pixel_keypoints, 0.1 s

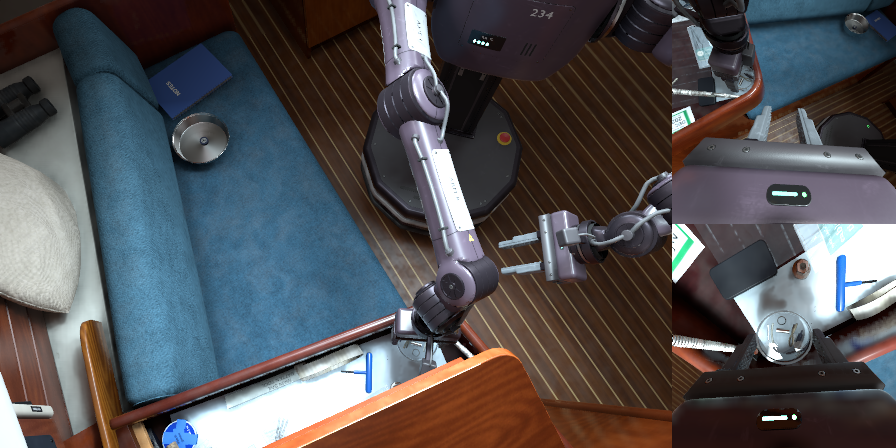R 162 229 990, -2 47 88, -100 -7 2, 81. L 307 60 892, -67 22 71, 0 -96 29, 36. Camera 1760, -1 -30 -96

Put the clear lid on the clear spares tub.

R592645503604673503557668503 L738530500669526500672572500
